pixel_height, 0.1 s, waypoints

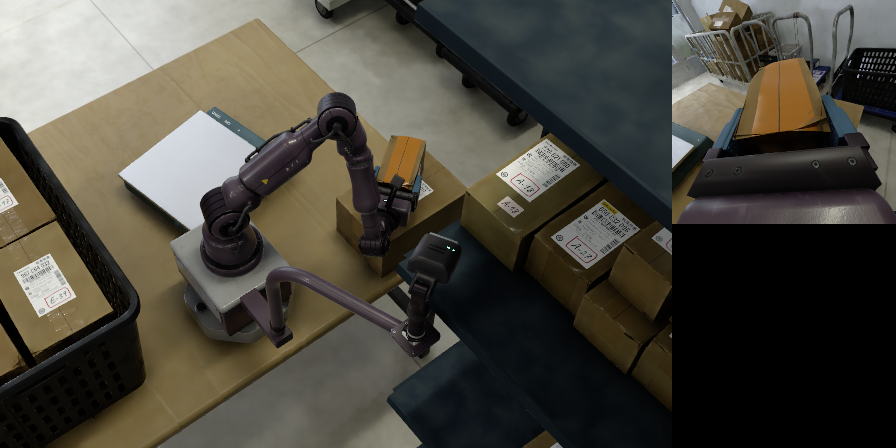R 106 1477 1177, 29 8 95, 96 0 -29, 81. Camera 1693, -1 81 58, 100 2 0

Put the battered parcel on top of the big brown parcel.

R399182211500501500485
